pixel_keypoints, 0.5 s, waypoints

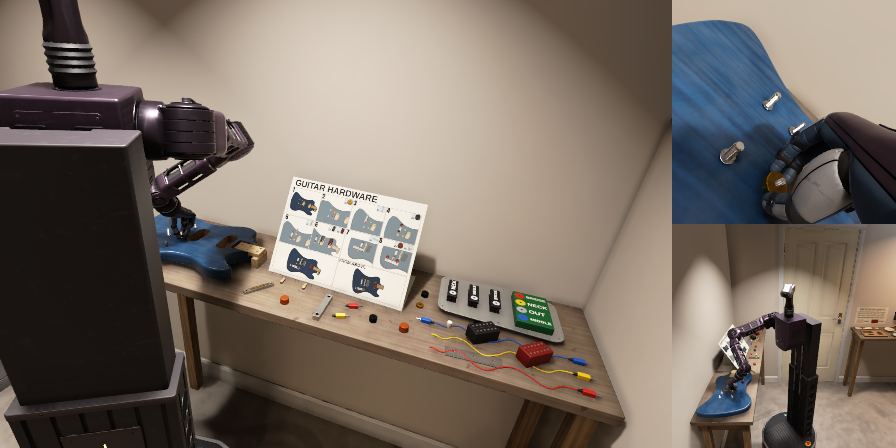R -494 31 1206, -8 90 43, 28 -39 87, 13, tips 12 25 104, 20 52 105, 6 50 105, -8 35 48, -18 35 43. Base. Camera 657, 7 -90 -44

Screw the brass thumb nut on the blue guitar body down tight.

R341461499338514503352511498t500498500i500502500m500502500r500500500l501499500 B500500500
